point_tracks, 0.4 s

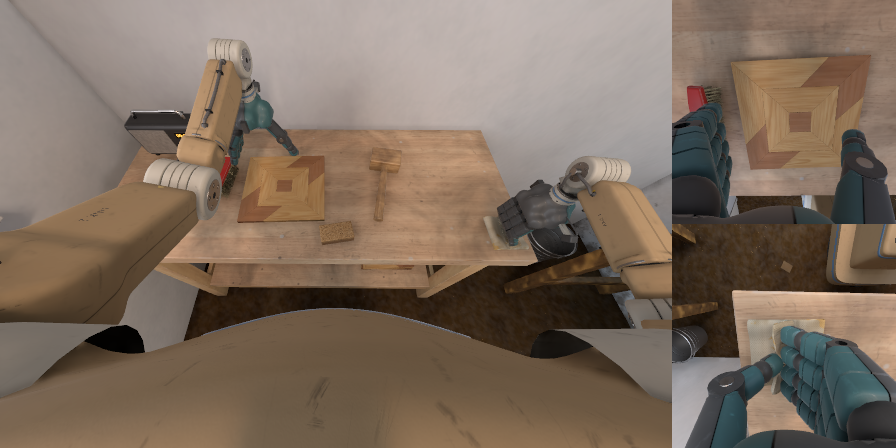R 577 15 730, 0 48 88, -100 0 0, 0, tips 0 -15 180, 43 6 184, 14 6 184, -14 6 184, -43 6 184. L -238 -247 741, 0 48 88, 100 1 0, 156, tips 0 97 180, 43 -93 183, 14 -93 183, -14 -93 183, -43 -93 183. Camera 1571, 0 -48 -88
0: (541.7, 207.9, 0.624)
1: (515.0, 227.6, 0.730)
2: (508.9, 227.6, 0.730)
3: (0.000, -0.015, 0.180)
4: (0.043, 0.006, 0.184)
5: (0.014, 0.006, 0.184)
6: (-0.014, 0.006, 0.184)
7: (-0.043, 0.006, 0.184)
10: (251.2, 115.7, 0.636)
11: (289.8, 148.5, 0.741)
12: (236.5, 148.1, 0.742)
13: (0.000, 0.097, 0.180)
14: (0.043, -0.093, 0.183)
15: (0.014, -0.093, 0.183)
16: (-0.014, -0.093, 0.183)
17: (-0.043, -0.093, 0.183)

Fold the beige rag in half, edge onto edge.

0: (546.4, 207.4, 0.623)
1: (519.0, 227.3, 0.729)
2: (512.9, 227.3, 0.729)
3: (0.000, -0.016, 0.181)
4: (0.043, 0.019, 0.187)
5: (0.014, 0.019, 0.187)
6: (-0.014, 0.019, 0.187)
7: (-0.043, 0.019, 0.187)
10: (251.3, 115.7, 0.636)
11: (289.9, 148.4, 0.741)
12: (236.6, 148.1, 0.742)
